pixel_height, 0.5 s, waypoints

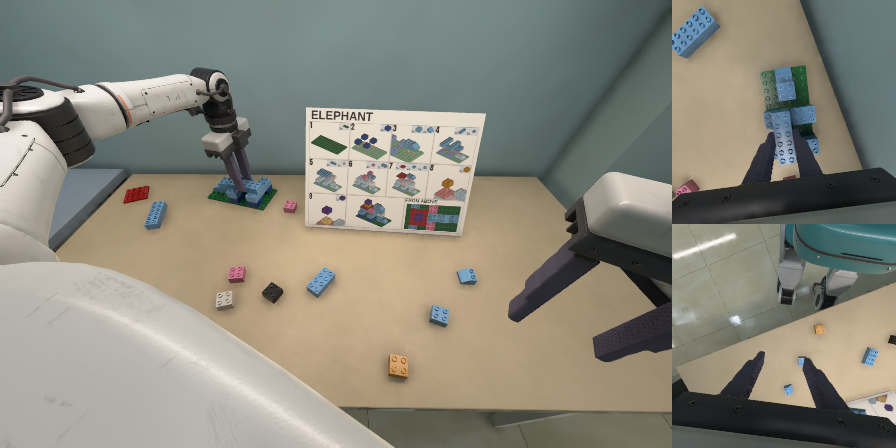R 244 268 102, 0 100 0, -87 0 50, 70. L -268 435 577, 0 100 1, 28 -1 96, 30. Base. Head 30 47. Camera 501, 0 73 69, 100 0 0

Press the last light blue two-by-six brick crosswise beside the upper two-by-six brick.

R560325233500500500500 L241178080499501500511 B500500500
